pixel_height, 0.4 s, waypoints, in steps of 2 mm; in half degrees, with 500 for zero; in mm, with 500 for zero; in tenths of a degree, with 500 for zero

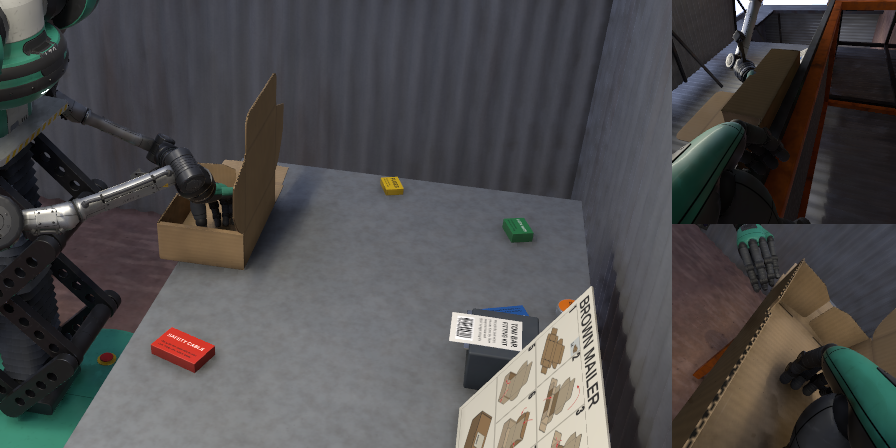R -203 930 1454, 14 99 -1, 19 -2 98, 71, tips 14 2 124, 20 88 126, 4 89 125, -13 90 122, -27 92 108. L -256 1019 1731, 79 43 -43, 12 57 81, 60, tips 15 -10 124, 21 -85 126, 4 -85 125, -12 -85 122, -27 -84 111. Base. Camera 1727, 2 53 85, 100 -4 0

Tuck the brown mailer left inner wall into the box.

R213238391499500501498t501503500i500501500m500500500r500500500l500500500 L218190369501500500500t500500500i500500500m500500500r500500500l499496498 B500500500
